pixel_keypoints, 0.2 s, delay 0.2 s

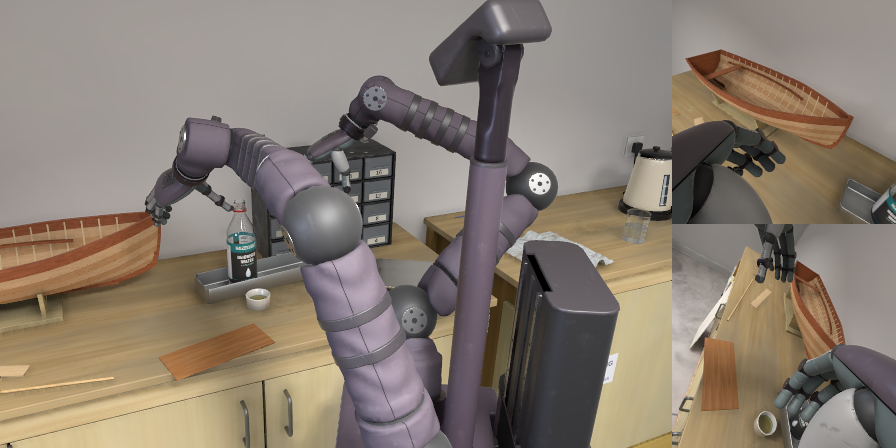R -22 -61 1365, -1 92 38, -100 -1 -1, 59, tips 15 7 140, 21 79 141, 4 82 140, -12 82 136, -27 85 121. L -280 -32 1248, 21 51 84, 97 -3 -22, 114, tips 15 24 137, 21 -109 141, 4 -109 140, -13 -110 136, -28 -111 118. Camera 806, 1 -92 -39

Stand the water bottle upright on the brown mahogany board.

R497437561515510560479510558t500496500i500503500m500500500r500500500l500500500 L348472585403493583349496588
